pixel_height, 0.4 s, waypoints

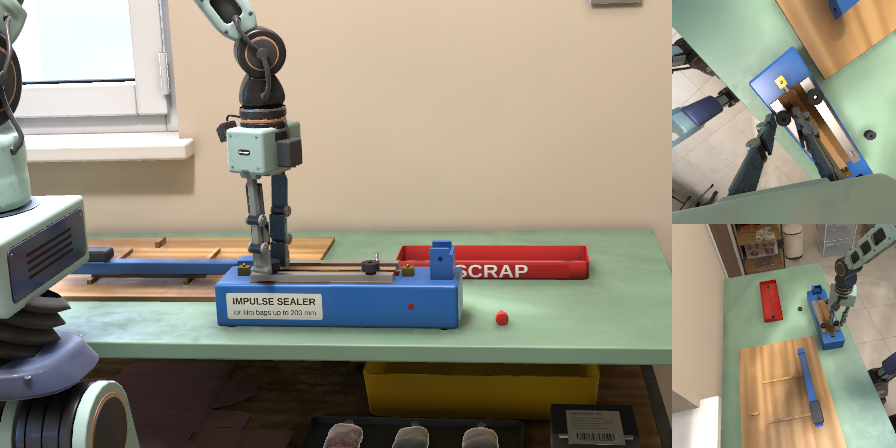R -110 400 1506, -1 100 0, 52 0 85, 30. Base. Camera 504, -1 23 97, 100 5 0

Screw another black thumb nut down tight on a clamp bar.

R270254103500396500500
